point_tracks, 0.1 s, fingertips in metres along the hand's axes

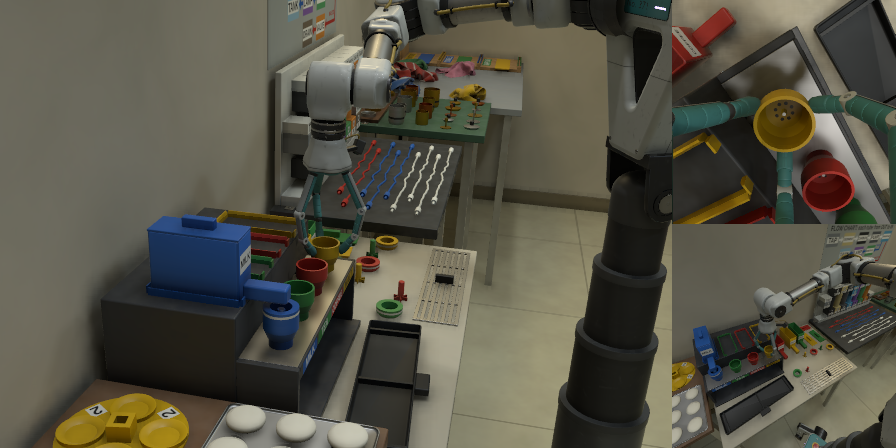R -20 38 1380, -3 93 37, 28 36 -89, 47, tips 0 -30 198, 26 16 199, -26 16 199. Base. Camera 742, 3 -93 -37
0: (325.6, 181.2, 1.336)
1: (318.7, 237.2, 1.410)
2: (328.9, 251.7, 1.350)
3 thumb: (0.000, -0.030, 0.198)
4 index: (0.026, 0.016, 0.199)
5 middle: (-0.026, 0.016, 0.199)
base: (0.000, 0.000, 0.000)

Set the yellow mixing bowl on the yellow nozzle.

0: (325.6, 184.4, 1.338)
1: (319.7, 241.6, 1.405)
2: (327.7, 253.1, 1.358)
3 thumb: (0.000, -0.013, 0.195)
4 index: (0.002, 0.001, 0.191)
5 middle: (-0.003, 0.002, 0.191)
